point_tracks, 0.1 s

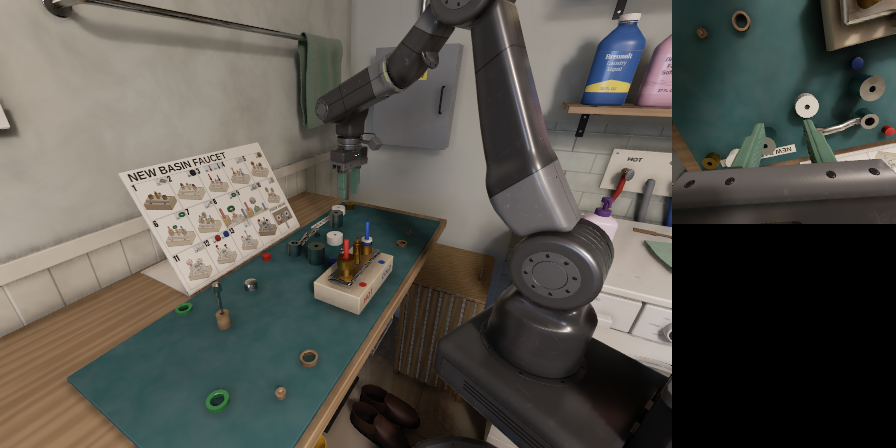R 37 -93 873, 0 91 42, -63 32 -70, 46. Base. Camera 441, 0 -91 -42
0: (348.5, 147.8, 0.823)
1: (354.6, 187.7, 0.896)
2: (340.7, 193.4, 0.850)
base: (0.000, 0.000, 0.000)

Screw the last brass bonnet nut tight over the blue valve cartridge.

0: (348.6, 147.6, 0.872)
1: (353.3, 185.1, 0.948)
2: (342.3, 191.0, 0.898)
